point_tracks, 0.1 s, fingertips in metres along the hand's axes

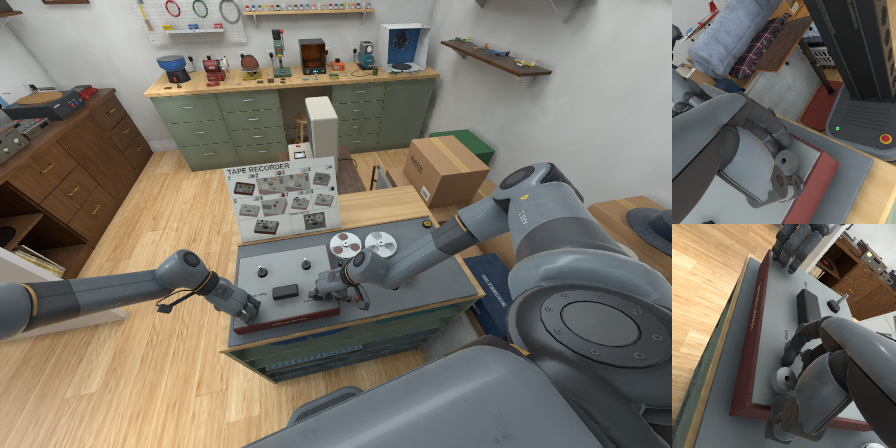R -21 234 709, 0 66 75, -99 -11 10, 20, tips 17 21 108, 26 72 109, 6 43 75, -13 40 67. L -280 268 658, 0 65 76, -95 -23 20, 35, tips 17 -21 124, 26 -73 125, 6 -73 125, -15 -73 121. Base. Head -19 49. Camera 754, 0 -66 -75
0: (327.1, 278.9, 0.619)
1: (334.5, 297.9, 0.707)
2: (322.0, 296.1, 0.711)
3 thumb: (0.017, 0.021, 0.108)
4 index: (0.026, 0.072, 0.109)
5 middle: (0.006, 0.043, 0.075)
6 ring: (-0.013, 0.040, 0.067)
10: (224.3, 298.0, 0.567)
11: (231.7, 311.4, 0.663)
12: (247.9, 317.3, 0.652)
13 thumb: (0.017, -0.021, 0.124)
14 index: (0.026, -0.073, 0.125)
15 middle: (0.006, -0.073, 0.125)
16 ring: (-0.015, -0.073, 0.121)
base: (0.000, 0.000, 0.000)
head: (-0.340, 0.849)

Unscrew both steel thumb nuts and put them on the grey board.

0: (328.3, 279.2, 0.619)
1: (334.2, 301.1, 0.700)
2: (324.2, 293.6, 0.717)
5 middle: (0.006, 0.044, 0.074)
10: (225.2, 296.6, 0.568)
11: (235.6, 306.7, 0.672)
12: (244.8, 320.6, 0.645)
15 middle: (0.006, -0.074, 0.125)
